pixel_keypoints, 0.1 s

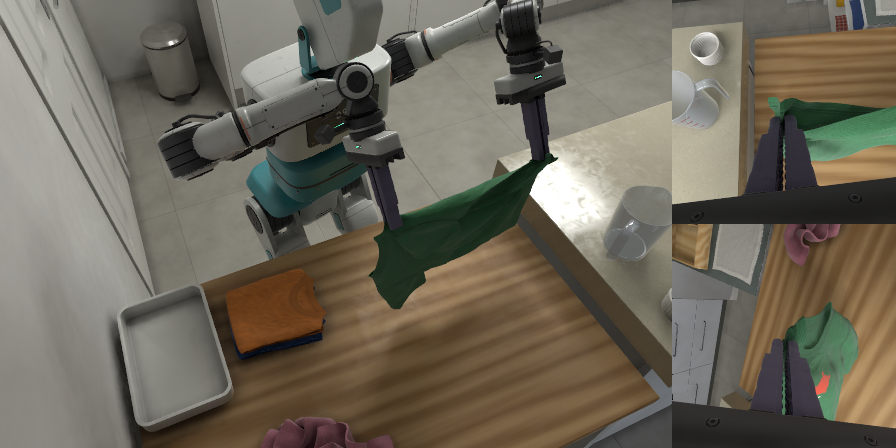R 104 -5 976, 29 91 31, -41 -18 89, 4. L 408 -143 1067, 28 90 34, -88 38 -27, 4. Base. Camera 1952, -2 -63 -78

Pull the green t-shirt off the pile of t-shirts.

R542413494562508493556505488 L702315485704408483716400484 B500500500
